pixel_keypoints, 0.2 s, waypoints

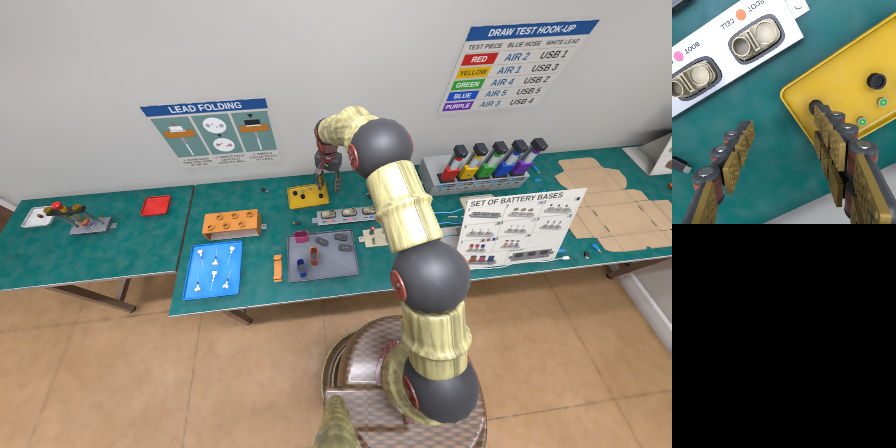R -29 -159 1050, 0 51 86, -93 -31 18, 57. Base. Camera 930, 0 -51 -86

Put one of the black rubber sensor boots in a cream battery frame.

R485411513493449506480434518 B500500500
